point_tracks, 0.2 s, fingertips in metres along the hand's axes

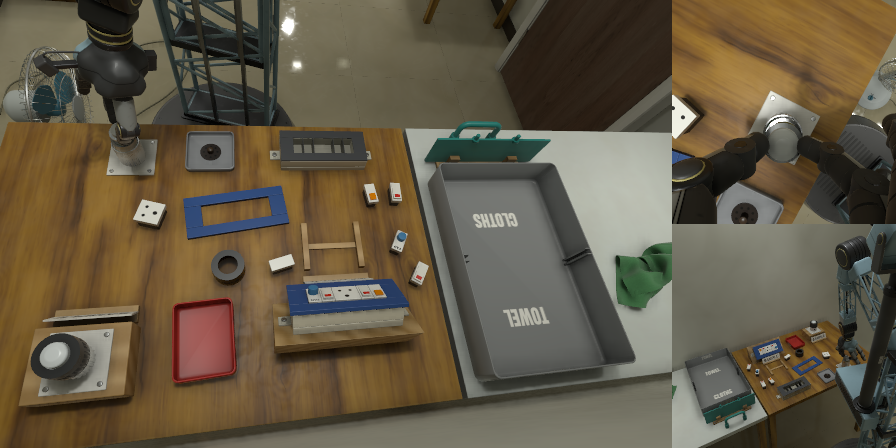R -406 -186 712, -37 52 77, -51 -81 30, 27, tips 0 -27 176, 30 102 173, 0 23 178, -30 106 172. Camera 719, 16 -43 -89
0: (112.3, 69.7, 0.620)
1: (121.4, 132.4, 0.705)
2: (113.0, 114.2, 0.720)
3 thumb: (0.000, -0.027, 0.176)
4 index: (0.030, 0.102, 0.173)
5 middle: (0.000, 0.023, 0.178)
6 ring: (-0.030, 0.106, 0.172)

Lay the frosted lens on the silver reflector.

0: (113.0, 72.7, 0.626)
1: (120.6, 131.6, 0.713)
2: (114.9, 119.4, 0.722)
3 thumb: (0.000, -0.022, 0.175)
4 index: (0.030, 0.101, 0.173)
5 middle: (0.000, 0.015, 0.176)
6 ring: (-0.030, 0.111, 0.167)
